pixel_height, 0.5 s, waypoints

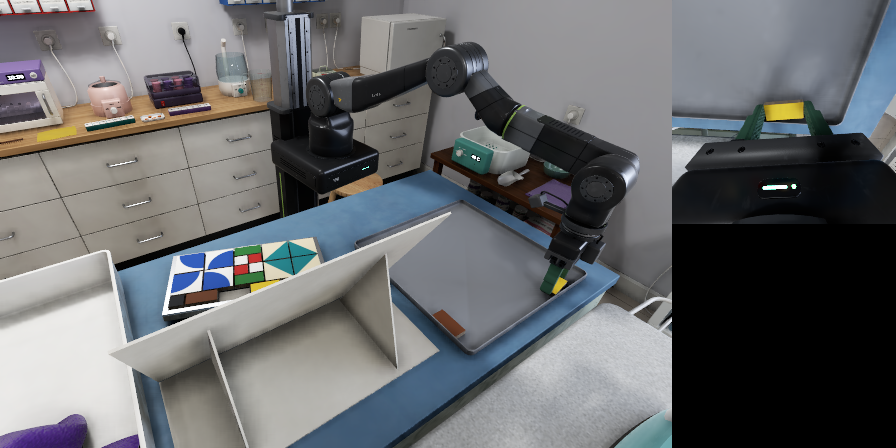R 447 516 529, 0 100 0, 75 0 66, 57. Base. Camera 541, 0 58 81, 100 -1 0

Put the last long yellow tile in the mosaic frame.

R555269048500500500490 B500500500
